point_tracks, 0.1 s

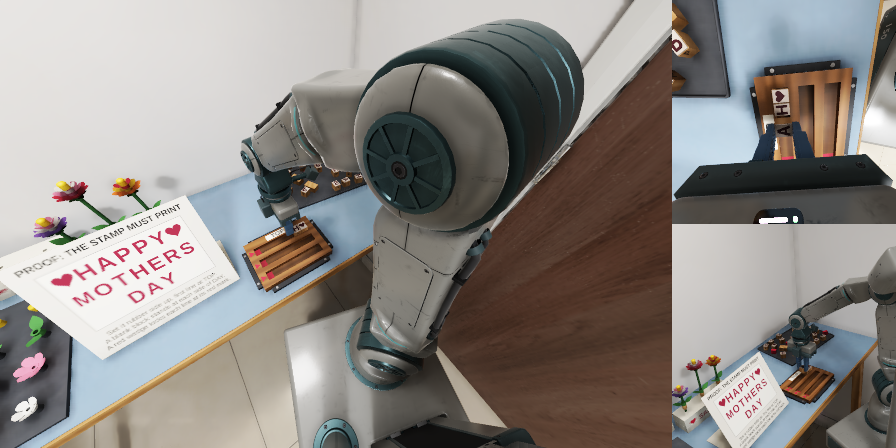R -131 7 592, 0 62 79, 56 65 -51, 23. Camera 530, 0 -62 -79
0: (276.2, 192.7, 0.498)
1: (282.1, 220.3, 0.603)
2: (289.3, 231.0, 0.581)

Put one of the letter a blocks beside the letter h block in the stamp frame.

0: (277.0, 195.3, 0.504)
1: (284.5, 225.0, 0.604)
2: (287.8, 229.9, 0.594)
